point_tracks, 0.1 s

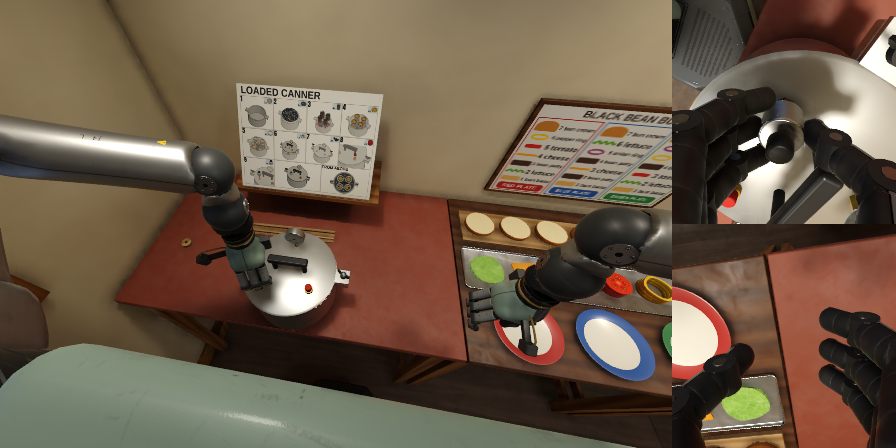R 340 208 568, 0 59 81, -98 -18 13, 45, tips 0 -30 145, 23 32 147, 0 32 147, -23 33 147. L -191 124 637, 1 65 76, -28 -73 62, 25, tips 0 21 145, 23 -14 145, 0 -22 147, -23 -14 145. Base. Camera 1587, 0 -60 -80
0: (522.5, 298.5, 0.471)
1: (506.2, 321.4, 0.564)
2: (474.8, 314.8, 0.572)
3: (0.000, -0.030, 0.145)
4: (0.023, 0.032, 0.147)
5: (0.000, 0.032, 0.147)
6: (-0.023, 0.033, 0.147)
10: (243.3, 245.2, 0.546)
11: (256.3, 265.9, 0.652)
12: (258.0, 281.6, 0.623)
13: (0.000, 0.021, 0.145)
14: (0.023, -0.014, 0.145)
15: (0.000, -0.022, 0.147)
16: (-0.023, -0.014, 0.145)
base: (0.000, 0.000, 0.000)

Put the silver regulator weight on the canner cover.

0: (522.6, 298.6, 0.471)
1: (506.3, 321.5, 0.564)
2: (474.9, 314.9, 0.572)
4: (0.023, 0.033, 0.147)
5: (0.000, 0.032, 0.146)
10: (243.7, 246.3, 0.550)
11: (256.7, 269.1, 0.651)
12: (257.9, 279.7, 0.632)
13: (0.000, 0.016, 0.144)
15: (0.000, -0.012, 0.144)
